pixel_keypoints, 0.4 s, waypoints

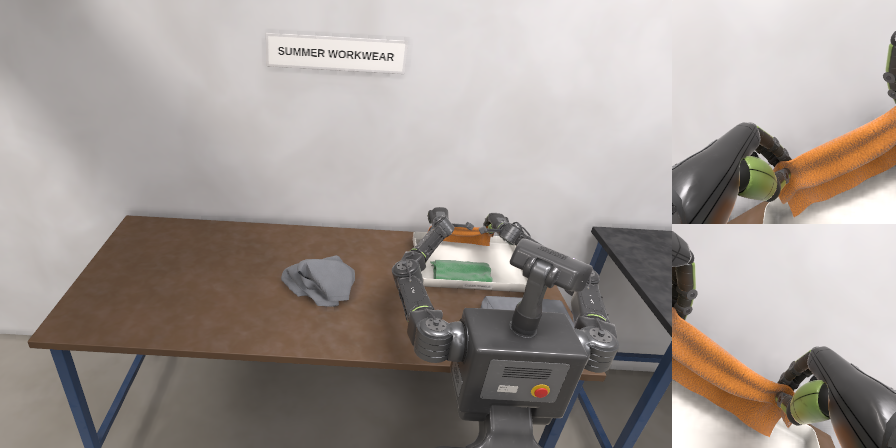R 617 24 2026, -10 42 90, 6 -90 42, 0, tips 15 45 122, 20 60 126, 4 59 126, -13 53 122, -28 54 110. L 431 3 2032, 9 44 90, -6 90 -43, 0, tips 12 -46 121, 21 -60 126, 3 -61 127, -12 -52 122, -27 -54 110. Base. Camera 1154, 5 -85 -52

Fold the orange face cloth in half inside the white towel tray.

R659489505648508506647502506t505531481i500476490m500488494r500500499l500500500 L606480504602501506602495505t508470481i499524489m502516493r500500500l500500500 B500500500
